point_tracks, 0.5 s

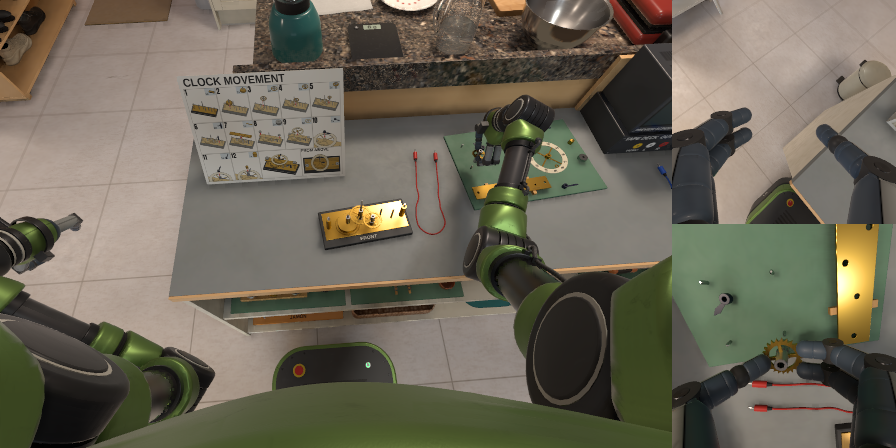R 415 -201 936, 0 43 90, 8 90 -43, 23, tips 0 -21 129, 12 20 131, -12 19 130. L -559 35 638, -41 5 91, 66 -68 33, 67, tips 0 43 145, 12 -41 147, -12 -41 147. Base. Camera 822, 0 -44 -90
0: (496.2, 124.9, 0.827)
1: (475.7, 148.2, 0.945)
2: (479.7, 160.1, 0.926)
3: (0.000, -0.021, 0.129)
4: (0.012, 0.020, 0.131)
5: (-0.012, 0.019, 0.130)
10: (24.8, 240.3, 0.529)
11: (73.5, 225.7, 0.652)
12: (32.0, 256.0, 0.624)
13: (0.000, 0.043, 0.145)
14: (0.012, -0.041, 0.147)
15: (-0.012, -0.041, 0.147)
base: (0.000, 0.000, 0.000)

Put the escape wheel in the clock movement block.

0: (471.4, 142.1, 0.777)
1: (452.9, 158.2, 0.897)
2: (455.7, 167.4, 0.891)
3: (0.000, -0.016, 0.127)
4: (0.012, 0.017, 0.129)
5: (-0.012, 0.017, 0.129)
10: (24.6, 240.6, 0.528)
11: (73.3, 225.9, 0.652)
12: (31.9, 256.1, 0.623)
13: (0.000, 0.042, 0.145)
14: (0.012, -0.041, 0.146)
15: (-0.012, -0.041, 0.146)
